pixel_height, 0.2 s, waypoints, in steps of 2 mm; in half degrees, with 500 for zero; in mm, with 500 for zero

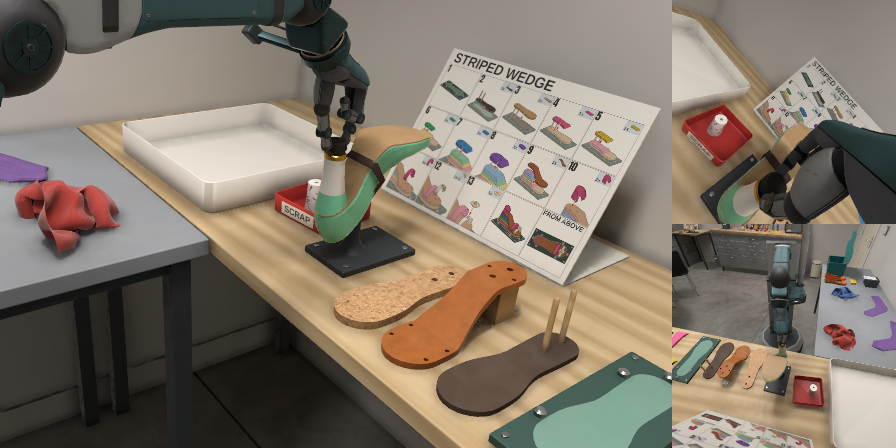R 28 322 944, 0 100 0, 65 0 76, 16, tips 16 24 125, 15 64 125, 7 45 63. Camera 1326, 3 44 90, 100 -8 0

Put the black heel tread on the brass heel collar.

R337138501500500500484t500510497i501493498m500499500
